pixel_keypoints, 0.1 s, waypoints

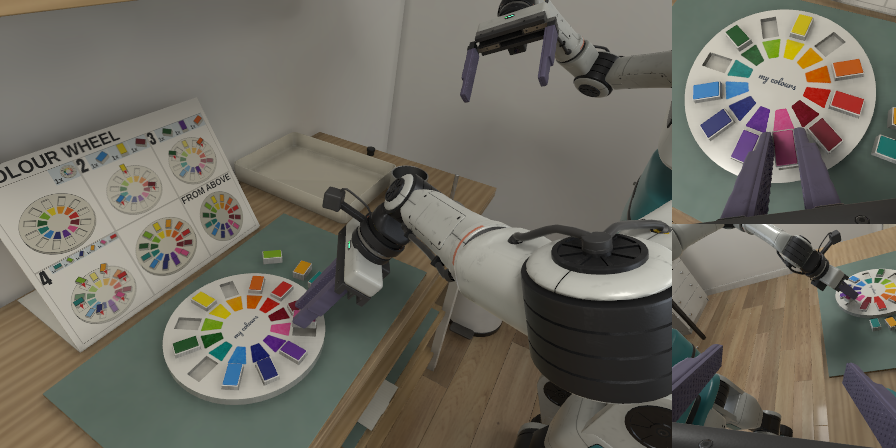R 305 -254 781, -29 89 -36, -76 2 65, 128. L -51 139 675, -59 64 50, 4 -58 81, 23. Base. Camera 576, 4 -81 -58

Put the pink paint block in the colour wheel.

R673222500 L513564502468624488466638515 B500500500
